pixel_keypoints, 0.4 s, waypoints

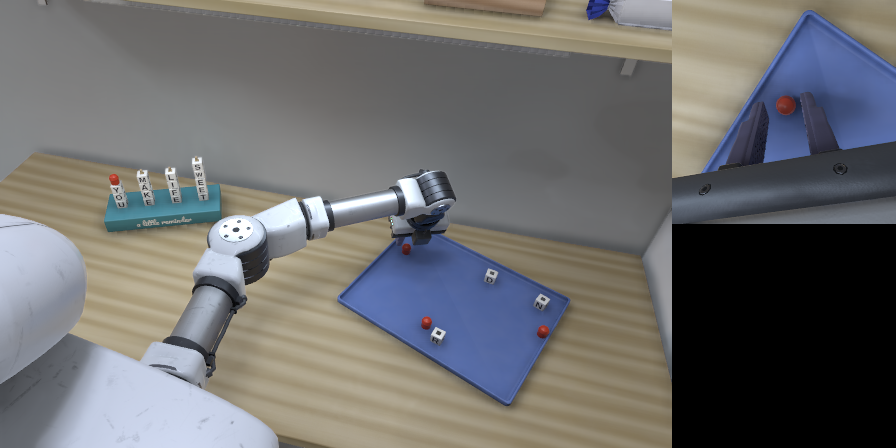R 159 32 1171, -8 39 92, 99 -9 12, 32. Base. Camera 867, 2 -73 -68

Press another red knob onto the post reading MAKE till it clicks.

R581502517
